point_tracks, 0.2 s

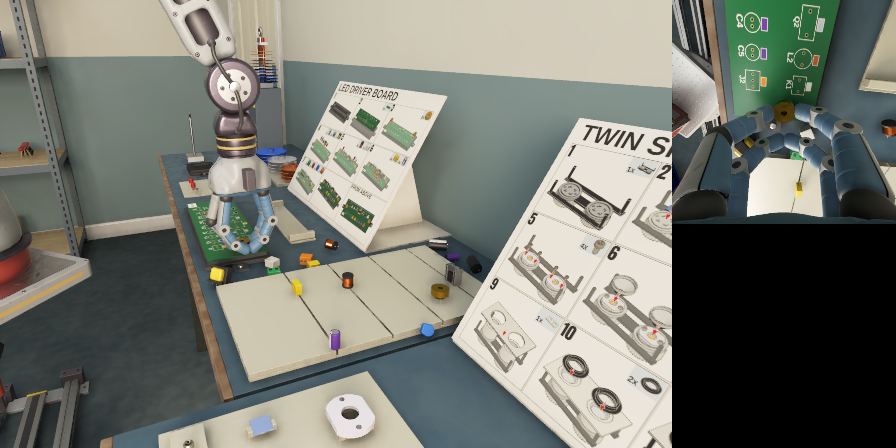R -151 32 734, 1 93 36, 86 -19 48, 19, tips 18 -17 147, 18 18 147, -18 6 143, -18 -6 143. Base. Camera 339, 0 -93 -37
0: (238.3, 171.6, 0.692)
1: (233.0, 244.5, 0.725)
2: (255.6, 239.5, 0.744)
3: (0.018, -0.017, 0.147)
4: (0.018, 0.018, 0.147)
5: (-0.018, 0.006, 0.143)
6: (-0.018, -0.006, 0.143)
base: (0.000, 0.000, 0.000)

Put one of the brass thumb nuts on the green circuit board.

0: (232.4, 171.8, 0.690)
1: (231.2, 242.3, 0.733)
2: (246.0, 242.1, 0.733)
3: (0.018, -0.003, 0.141)
4: (0.018, -0.002, 0.139)
5: (-0.018, -0.001, 0.140)
6: (-0.018, 0.001, 0.140)
